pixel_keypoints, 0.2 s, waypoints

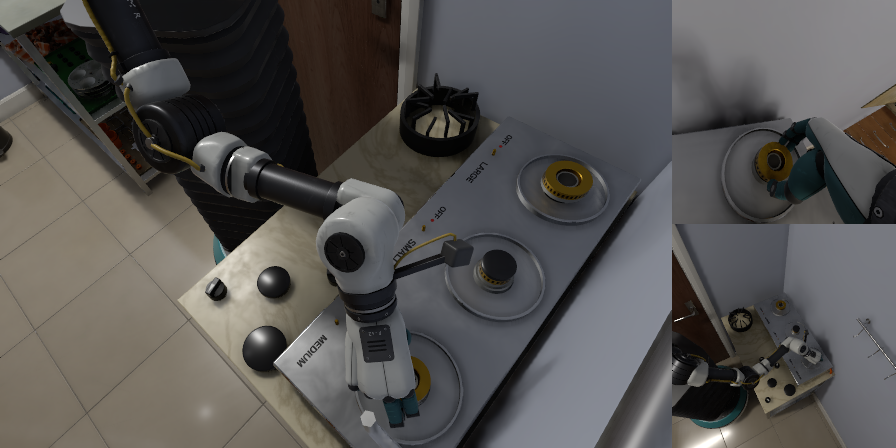R 86 203 529, 24 52 82, 2 84 -54, 52, tips 15 13 124, 24 82 125, 6 78 125, -10 43 56, -22 42 51. Base. Camera 683, -9 -53 -84

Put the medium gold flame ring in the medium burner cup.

R552695508561696499566764514t503517498i499491499m500496499r500500500l501500501 B500500500
